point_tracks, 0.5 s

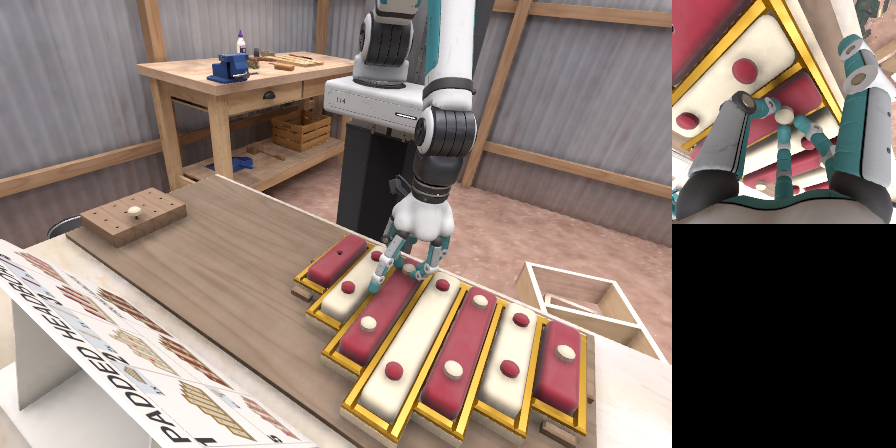R 137 79 635, -9 84 54, 84 35 -41, 24, tips 0 -21 146, 89 -29 145, 12 16 146, -11 15 145, -89 -29 145. Base. Camera 474, 9 -84 -54
0: (423.7, 209.8, 0.571)
1: (398.2, 260.8, 0.644)
2: (420.2, 270.4, 0.626)
3: (0.000, -0.021, 0.146)
4: (0.089, -0.029, 0.145)
5: (0.012, 0.016, 0.146)
6: (-0.011, 0.015, 0.145)
7: (-0.089, -0.029, 0.145)
base: (0.000, 0.000, 0.000)

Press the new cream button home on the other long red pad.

0: (424.1, 208.4, 0.570)
1: (397.0, 259.0, 0.644)
2: (422.2, 269.9, 0.624)
3: (0.000, -0.023, 0.146)
4: (0.109, -0.036, 0.132)
5: (0.014, 0.018, 0.146)
6: (-0.013, 0.018, 0.146)
7: (-0.109, -0.035, 0.132)
